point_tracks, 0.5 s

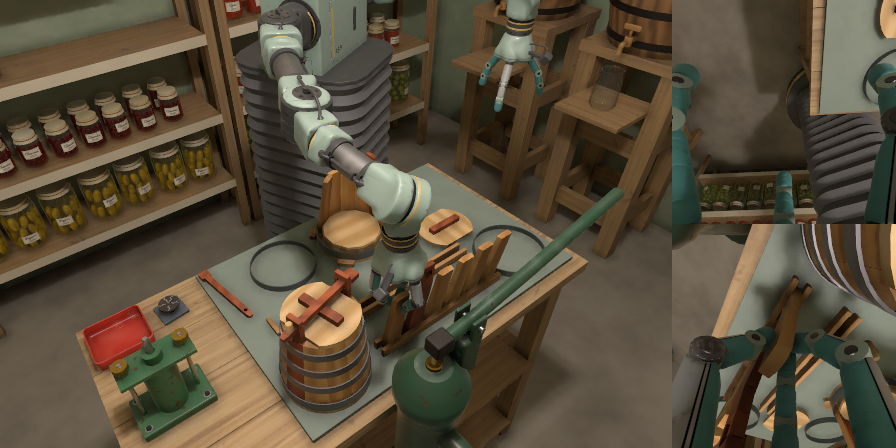R 114 140 913, 7 75 66, -59 -51 63, 10, tips 0 -16 146, 8 8 144, -8 7 144. L 428 -331 1257, 4 76 65, -47 59 -66, 142, tips 0 82 147, 71 -41 147, -71 -41 147. Base. Camera 856, -4 -76 -65
0: (398.6, 253.1, 0.833)
1: (402.9, 304.7, 0.903)
2: (392.1, 294.9, 0.922)
3: (0.000, -0.016, 0.146)
4: (0.008, 0.008, 0.144)
5: (-0.008, 0.007, 0.144)
10: (515.0, 43.4, 1.179)
11: (497.4, 104.8, 1.204)
12: (513.4, 78.1, 1.311)
13: (0.000, 0.082, 0.147)
14: (0.071, -0.041, 0.147)
15: (-0.071, -0.041, 0.147)
base: (0.000, 0.000, 0.000)

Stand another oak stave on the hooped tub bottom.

0: (378.7, 209.5, 0.842)
1: (383.1, 262.5, 0.915)
2: (375.1, 257.1, 0.926)
3: (0.000, -0.004, 0.140)
4: (0.007, -0.002, 0.141)
5: (-0.007, -0.003, 0.141)
10: (514.9, 43.3, 1.179)
11: (497.4, 104.7, 1.204)
12: (513.3, 78.0, 1.311)
